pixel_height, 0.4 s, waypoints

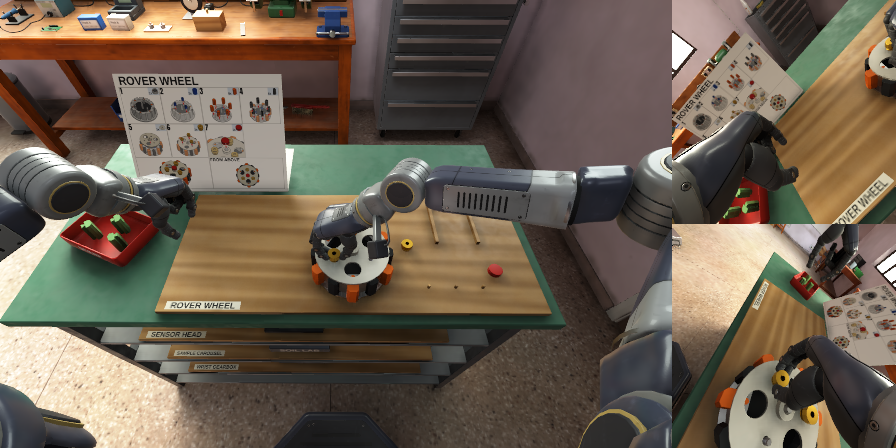R -4 541 344, 1 100 -1, -98 1 21, 18, tips 15 30 124, 23 62 125, 7 63 125, -10 43 55, -22 42 51. L -294 465 367, 0 100 0, -27 0 -96, 23, tips 15 -20 125, 15 -73 126, 7 -44 74, -10 -40 66, -21 -39 60. Base. Head 0 52. Camera 639, 0 79 61, 100 0 0

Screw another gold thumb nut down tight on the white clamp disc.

R333253096500545500485t501522493i499492497m499489495r500499500l500500500 L182221174500500500499t500500500i500500500m500501500r500500500l501500500 B500500500 E500500
